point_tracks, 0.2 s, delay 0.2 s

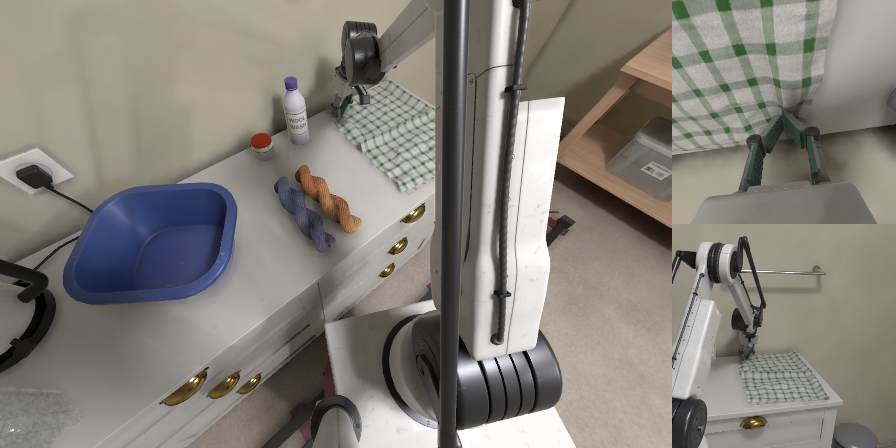R 13 -380 874, -17 31 93, -78 53 -32, 3. Camera 1386, 0 -52 -86
0: (346.5, 81.9, 0.762)
1: (341.5, 109.7, 0.877)
2: (336.2, 112.4, 0.870)

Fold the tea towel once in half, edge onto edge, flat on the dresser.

0: (347.0, 79.0, 0.756)
1: (341.2, 107.0, 0.872)
2: (336.6, 109.3, 0.865)
